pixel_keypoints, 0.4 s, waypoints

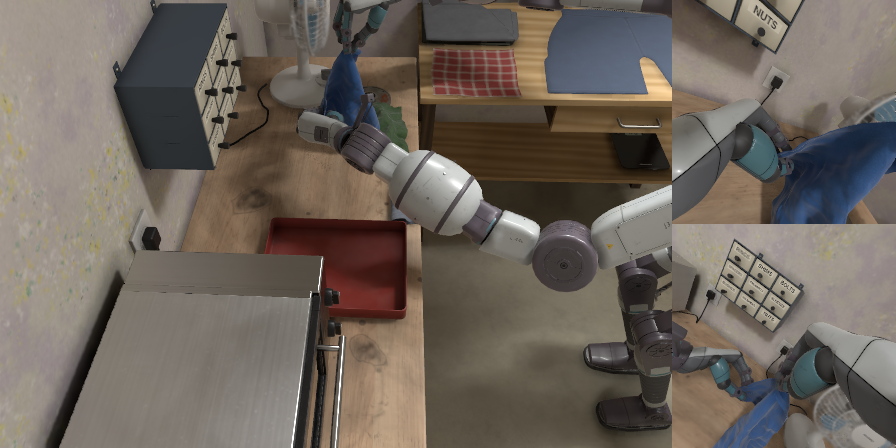R 32 -405 1348, -30 66 69, -95 -14 -28, 0, tips 21 51 153, 30 63 155, 5 59 154. L -31 -262 1444, 10 -38 92, 100 3 -9, 7, tips 22 -42 153, 30 -69 155, 6 -70 155. Base. Camera 1855, -4 -67 -74

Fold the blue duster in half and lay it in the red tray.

R531159500t502522492i499486494m501493496 L480354500491337500482337500t499494500i500508500m500508500 B500500500
